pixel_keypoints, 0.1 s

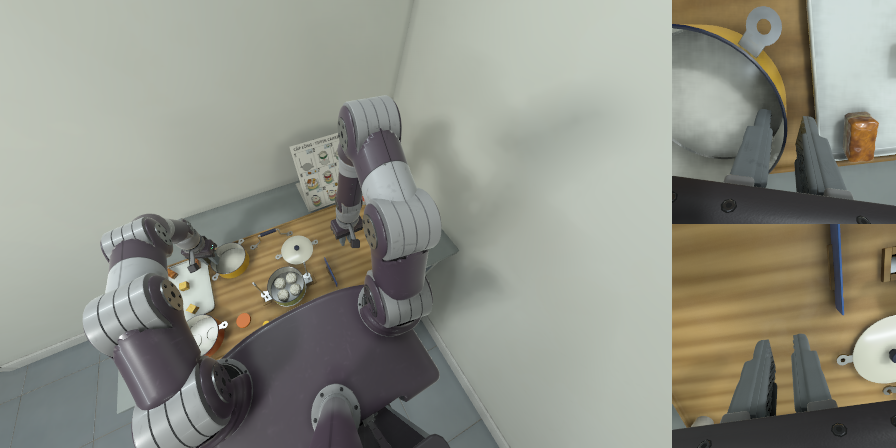R 34 56 822, 0 53 84, -91 35 -22, 18. L -481 141 895, 0 53 85, -100 8 -5, 24. Base. Camera 887, 0 -53 -85

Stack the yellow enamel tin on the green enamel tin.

R510495500513519500504525500 L360533502370553502382552502 B500500500
